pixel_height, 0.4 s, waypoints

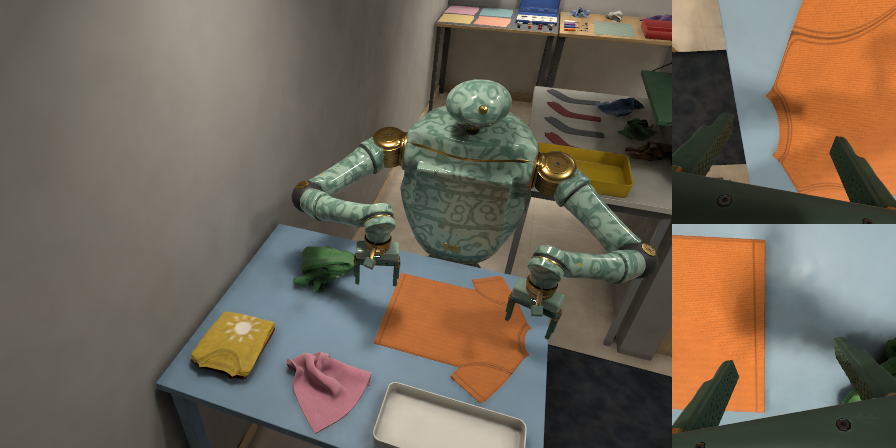R 96 944 999, 0 100 0, -100 0 8, 92. L 477 972 858, 0 100 1, -80 -1 60, 93. Base. Camera 1072, -1 60 80, 100 2 0

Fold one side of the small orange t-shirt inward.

R376290110499464500488 L517337089500534500489 B500500500
